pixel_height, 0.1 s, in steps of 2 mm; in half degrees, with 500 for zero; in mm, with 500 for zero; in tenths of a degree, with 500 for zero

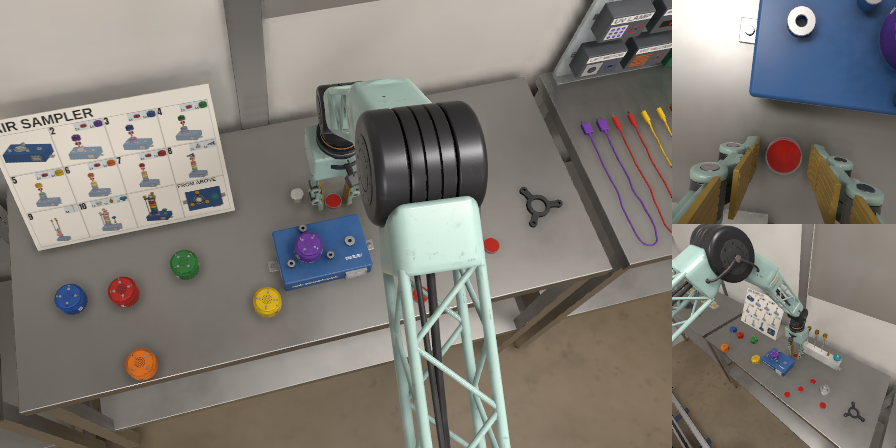R 63 1263 649, 0 100 0, -97 0 -25, 52. Base. Camera 2151, 5 91 42, 100 -5 0

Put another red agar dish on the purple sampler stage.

R333196444500499500480 B500500500
